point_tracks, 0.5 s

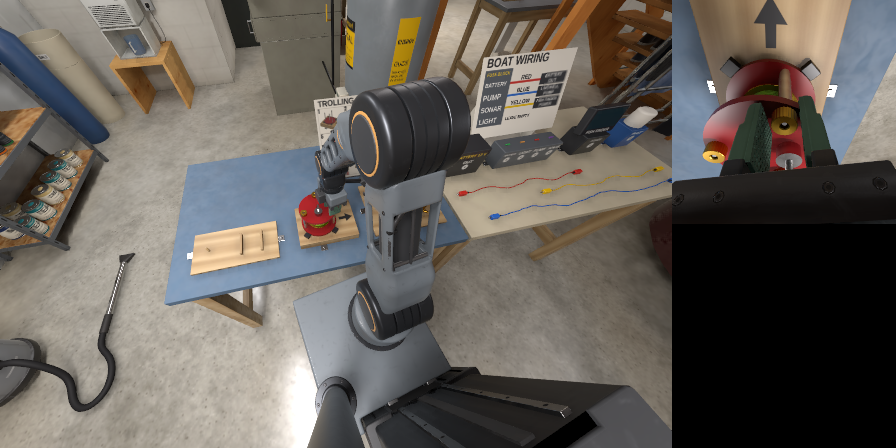R -12 -56 723, 0 53 85, 43 77 -47, 27. Base. Head -22 58. Camera 1536, 0 -53 -85
0: (330.8, 180.0, 0.621)
1: (328.2, 200.4, 0.734)
2: (334.4, 211.1, 0.712)
base: (0.000, 0.000, 0.000)
head: (-0.383, 1.013)

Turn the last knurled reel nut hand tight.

0: (330.8, 180.0, 0.622)
1: (328.1, 205.4, 0.724)
2: (334.4, 206.1, 0.723)
